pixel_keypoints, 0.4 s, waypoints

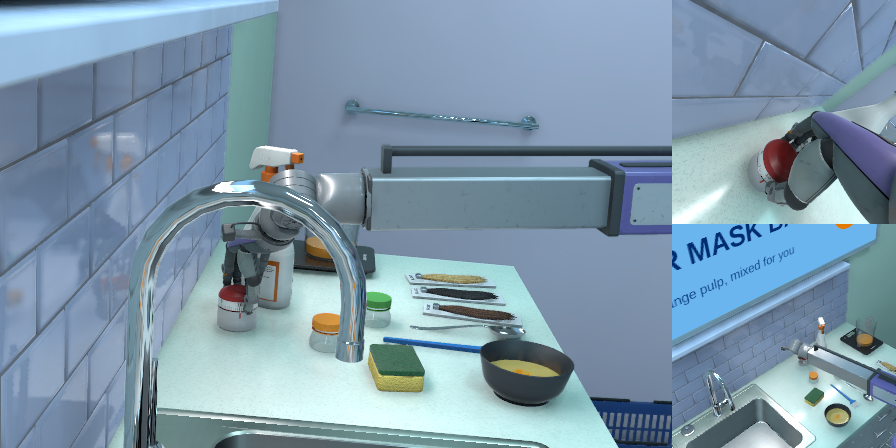R -152 113 1406, -14 93 33, -45 -36 82, 55, tips 13 14 122, 21 84 123, 3 83 123, -12 75 120, -27 77 107. Camera 1436, 9 -96 -25

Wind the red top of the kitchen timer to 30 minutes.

R410508502411630500392598503t500499500i500501500m500501500r500502500l500504499
